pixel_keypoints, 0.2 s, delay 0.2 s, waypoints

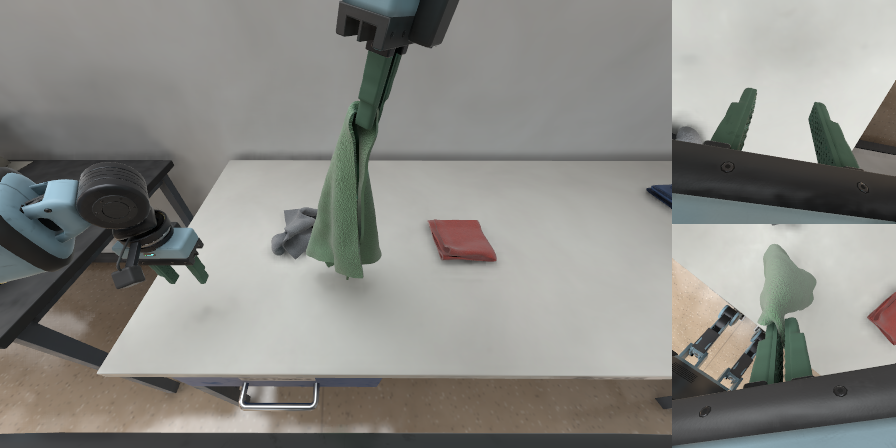R 39 -130 271, -16 63 76, 60 -55 58, 4. L -299 106 462, 0 70 72, -100 0 0, 51. Base. Head 0 46. Camera 1318, 0 -70 -72

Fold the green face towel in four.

R535124481501340495513336479 L317519499 B500500500 E500500
